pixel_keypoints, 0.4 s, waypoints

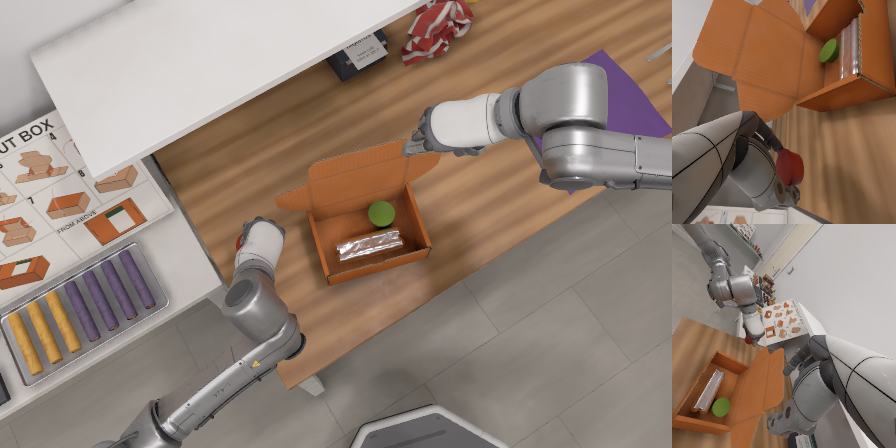R 150 -109 878, -11 12 99, -99 -3 -11, 40, tips 12 12 134, 16 90 136, 7 47 80, -11 43 71. L -156 37 1082, -44 0 90, -42 89 -21, 30, tips 13 -16 134, 16 -78 136, 7 -48 70, -11 -46 62. Base. Camera 1136, -3 -32 -95

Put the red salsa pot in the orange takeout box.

R623358501619393501577389500t500500500i500500500m500500499r500500500 L483529475456527483468506479t500492500i501508498m500500500r500500500 B500500500
